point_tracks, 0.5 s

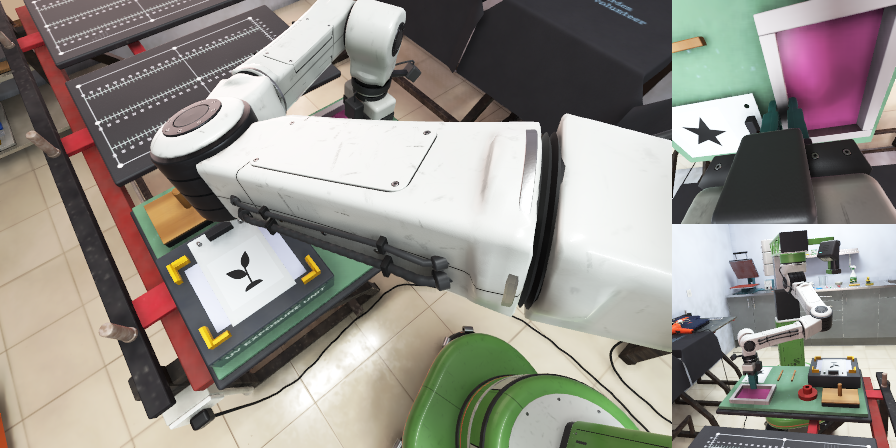R 61 -186 662, 0 46 89, -60 -71 37, 14. Base. Head -56 63. Camera 538, 0 -45 -89
0: (368.9, 90.2, 0.555)
1: (368.3, 142.1, 0.655)
2: (358.3, 132.5, 0.668)
base: (0.000, 0.000, 0.000)
head: (-0.983, 1.099)

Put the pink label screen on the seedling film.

0: (366.1, 72.8, 0.494)
1: (363.4, 130.6, 0.597)
2: (357.0, 124.5, 0.605)
